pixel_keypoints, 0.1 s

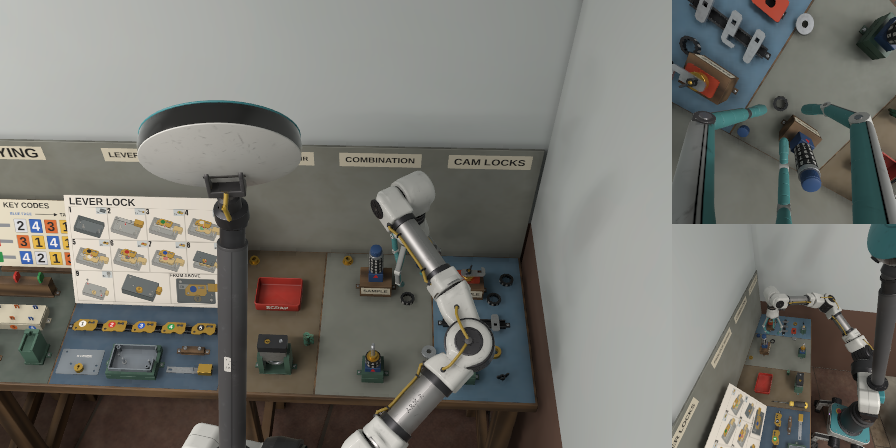R 182 122 1952, 2 67 74, -100 4 0, 58, tips 0 -35 200, 31 18 200, -31 18 199. Base. Camera 1668, -3 -67 -74

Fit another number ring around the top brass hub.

R573547529587590528554591529t500500500i500500500m500500500 B500500500
